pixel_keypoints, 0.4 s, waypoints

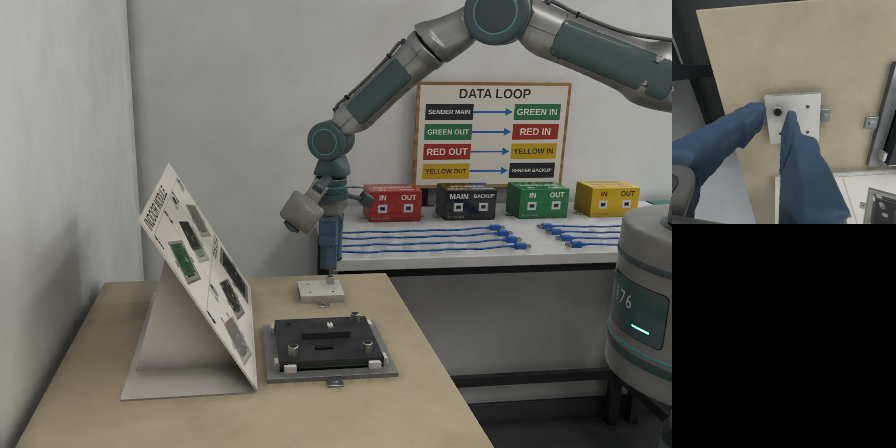R -14 77 1352, -2 96 26, -22 25 -94, 24. Base. Camera 498, 2 -96 -27

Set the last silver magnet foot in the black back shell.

R493494509495574509490584509 B500500500
